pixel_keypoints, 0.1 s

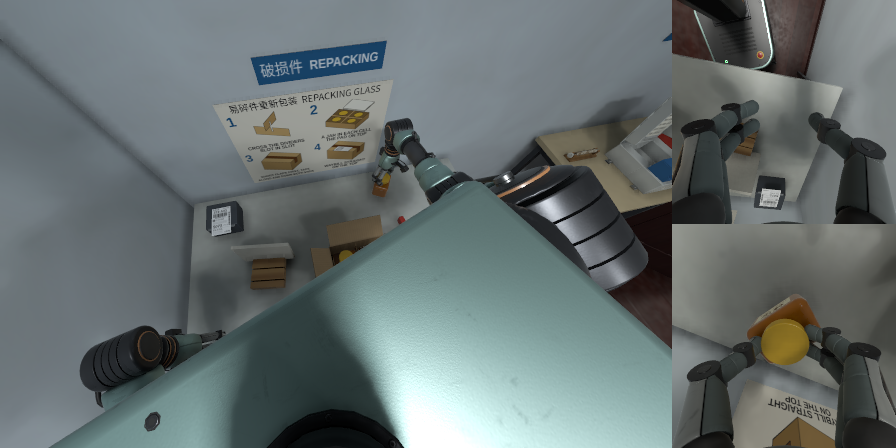R 197 -193 923, 0 43 90, -73 61 -30, 43, tips 0 -30 145, 12 29 146, -12 30 146. L -324 308 554, 0 44 90, -94 31 -16, 55, tips 0 36 145, 12 -35 146, -12 -35 147. Base. Camera 860, 0 -44 -90

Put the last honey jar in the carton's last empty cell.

R554395488551422487543431492t500524492i500482495m500482495 L338690499351694498385675501t500499500i500500500m500500500
